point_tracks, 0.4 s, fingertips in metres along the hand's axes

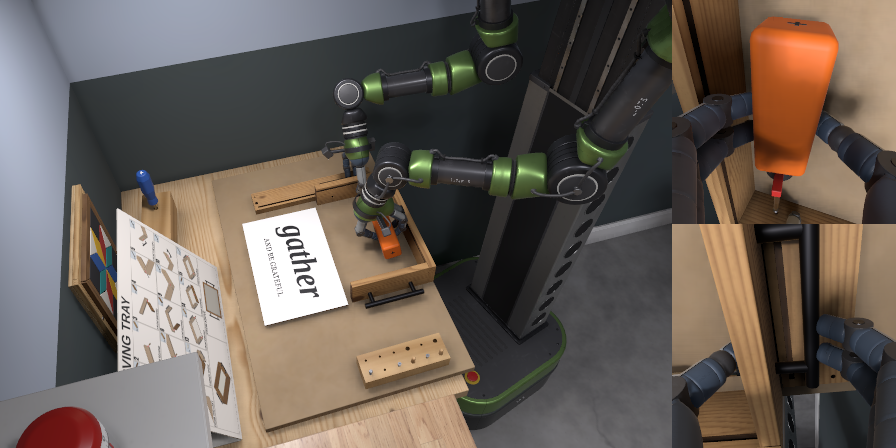R 51 -112 1458, 1 63 77, -28 -74 61, 45, tips 0 -31 145, 12 31 146, -12 31 146. L 117 17 1335, 30 49 82, -92 37 11, 35, tips 0 28 145, 12 -25 145, -12 -25 145. Base. Camera 1951, -3 -64 -77
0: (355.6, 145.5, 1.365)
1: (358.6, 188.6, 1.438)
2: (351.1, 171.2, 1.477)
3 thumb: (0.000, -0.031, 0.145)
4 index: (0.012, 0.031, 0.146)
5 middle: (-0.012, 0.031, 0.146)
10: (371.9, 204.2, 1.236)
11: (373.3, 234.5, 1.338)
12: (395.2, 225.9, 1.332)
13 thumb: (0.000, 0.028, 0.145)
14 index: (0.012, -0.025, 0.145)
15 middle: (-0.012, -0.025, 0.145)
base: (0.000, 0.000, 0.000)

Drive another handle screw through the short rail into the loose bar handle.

0: (355.7, 146.9, 1.369)
1: (358.0, 187.9, 1.447)
2: (352.2, 174.6, 1.477)
3 thumb: (0.000, -0.002, 0.134)
4 index: (0.012, 0.007, 0.139)
5 middle: (-0.012, 0.006, 0.138)
10: (371.7, 204.3, 1.235)
11: (375.9, 233.3, 1.336)
12: (391.9, 227.0, 1.332)
13 thumb: (0.000, -0.010, 0.127)
14 index: (0.012, 0.002, 0.135)
15 middle: (-0.012, 0.005, 0.132)
